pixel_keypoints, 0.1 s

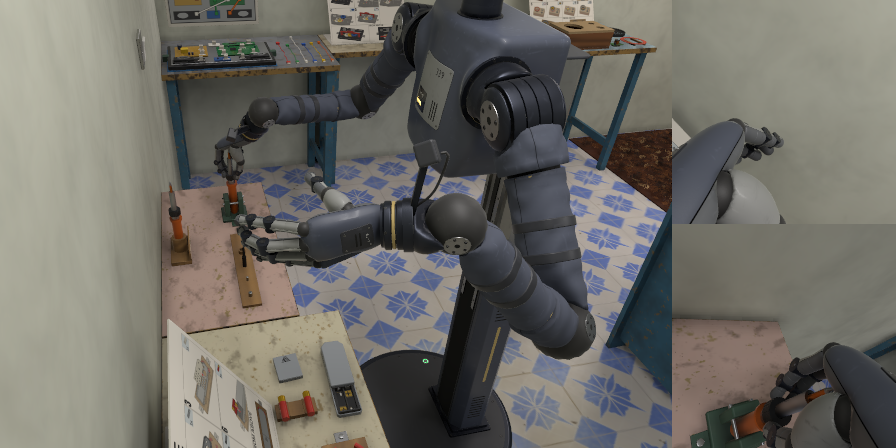R -281 -135 1455, -4 82 57, -87 -31 39, 19, tips 16 30 124, 24 64 125, 6 64 125, -10 43 56, -22 42 51. L -72 -29 693, -73 -37 58, 68 -53 51, 96, tips 15 12 123, 21 -106 124, 4 -106 125, -13 -107 122, -28 -104 102. Base. Camera 873, 3 -82 -58

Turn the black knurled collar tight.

R392362498397426498393421499t501513496i499493498m501494498r500500500l500500500 L512519500 B500500500
